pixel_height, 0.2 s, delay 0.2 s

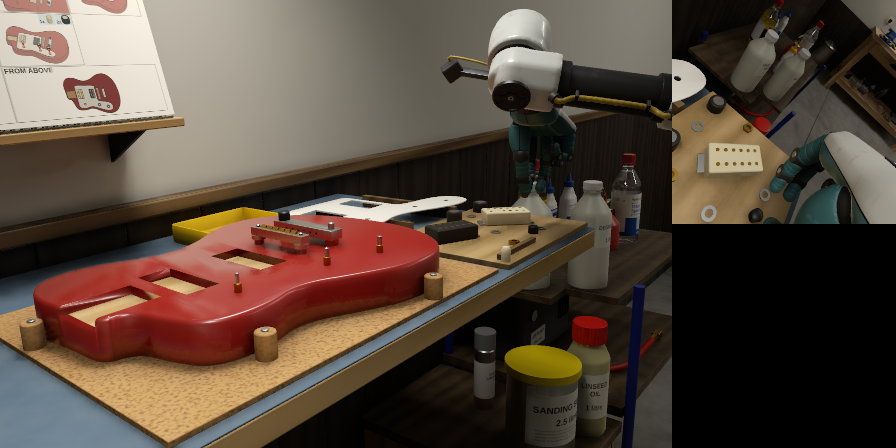R 277 177 916, 0 100 0, 58 0 82, 21, tips 15 28 124, 24 65 125, 6 65 125, -10 40 66, -21 39 60. Base. Camera 258, -1 24 97, 100 4 0

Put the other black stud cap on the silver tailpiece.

R534204050500503499500i500500500r500500500l500500500 B500500500
